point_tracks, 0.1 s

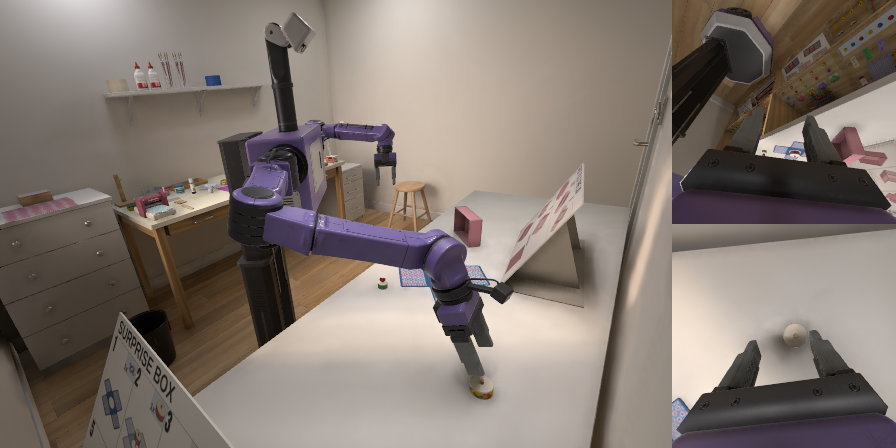R 269 243 627, 41 90 14, -55 37 -75, 69. L 217 -181 1446, 4 100 -5, 99 -4 -13, 56. Camera 552, -9 -92 -37
0: (455.6, 297.0, 0.610)
1: (483.4, 337.9, 0.660)
2: (472.7, 369.3, 0.593)
10: (383.9, 153.8, 1.453)
11: (394.0, 180.6, 1.441)
12: (376.3, 181.6, 1.451)

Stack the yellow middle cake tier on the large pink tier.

0: (459.1, 303.1, 0.591)
1: (487.5, 345.6, 0.640)
2: (475.6, 378.2, 0.574)
10: (383.9, 153.8, 1.453)
11: (394.1, 180.6, 1.442)
12: (376.3, 181.6, 1.451)
